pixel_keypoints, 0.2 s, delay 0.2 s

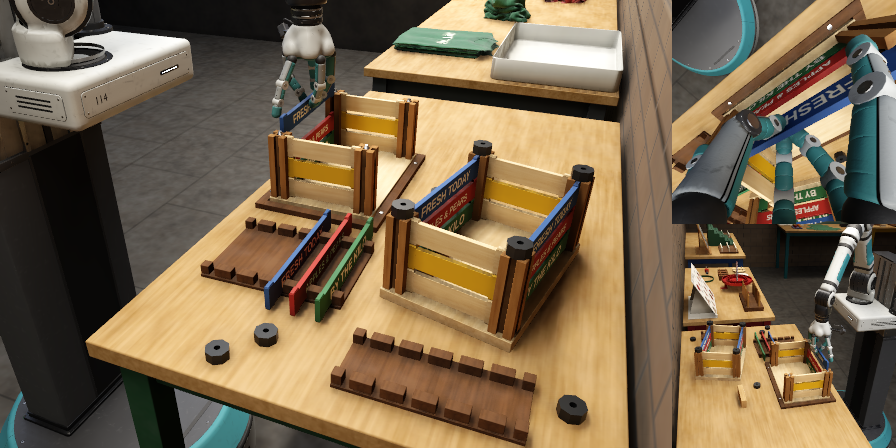R -53 -252 1185, 1 86 51, 93 18 -33, 4, tips 0 -10 146, 90 -30 145, 6 8 147, -6 8 147, -90 -29 145. Base. Camera 558, 0 -86 -51

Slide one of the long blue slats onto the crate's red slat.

R472225505467315504480318502t500522484i500500500m489486489r513478482l500500500 B500500500
